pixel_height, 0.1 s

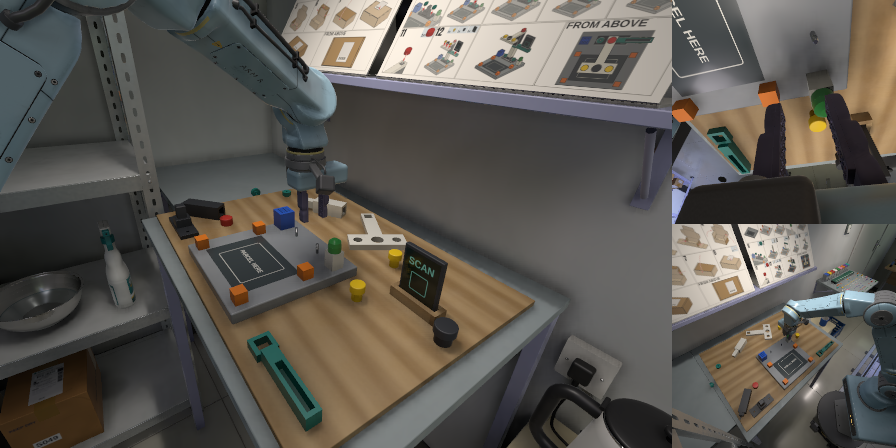R -42 256 550, 3 100 -2, 81 -1 58, 29. Camera 392, 2 44 90, 100 -5 0

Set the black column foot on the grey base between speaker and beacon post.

R279208133501500501500
